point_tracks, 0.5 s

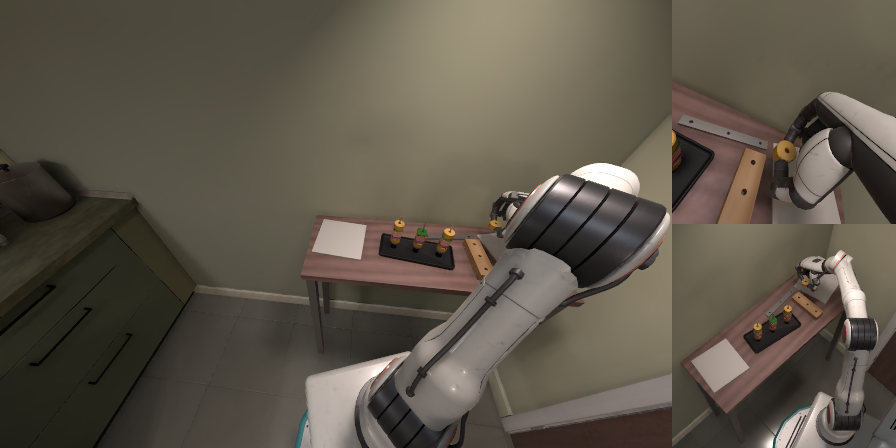R 559 15 791, -8 71 70, 25 -67 70, 16, tips 24 41 154, 24 94 156, 9 64 90, -14 60 80, -31 60 72. Base. Camera 683, 0 -73 -69
0: (515.2, 200.7, 0.707)
1: (494.6, 230.6, 0.779)
2: (492.1, 223.7, 0.804)
3: (0.024, 0.041, 0.154)
4: (0.024, 0.094, 0.156)
5: (0.009, 0.064, 0.090)
6: (-0.014, 0.060, 0.080)
7: (-0.031, 0.060, 0.072)
base: (0.000, 0.000, 0.000)

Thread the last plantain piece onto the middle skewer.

0: (484.3, 189.8, 0.679)
1: (465.5, 220.5, 0.755)
2: (464.4, 216.7, 0.770)
3: (0.025, 0.045, 0.153)
4: (0.025, 0.089, 0.154)
5: (0.009, 0.064, 0.089)
6: (-0.014, 0.061, 0.079)
7: (-0.030, 0.060, 0.072)
